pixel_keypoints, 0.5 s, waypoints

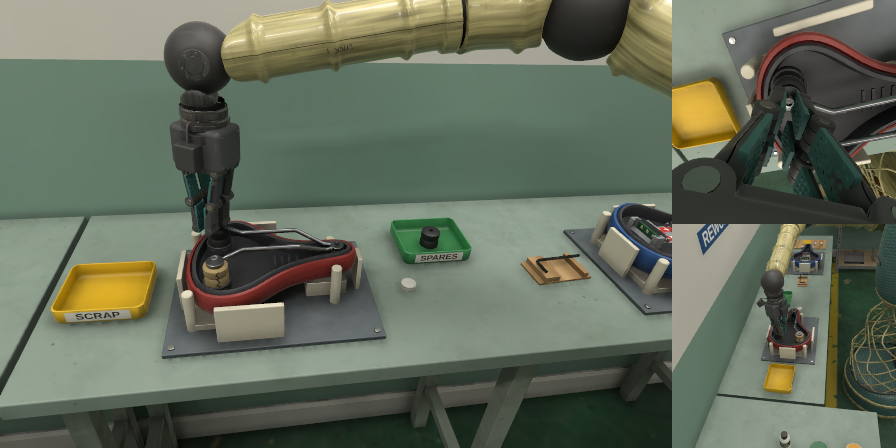R -190 -10 692, -8 86 50, 92 25 -29, 9. Camera 511, 5 -83 -56

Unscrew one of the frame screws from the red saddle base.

R375376505378491491390486518
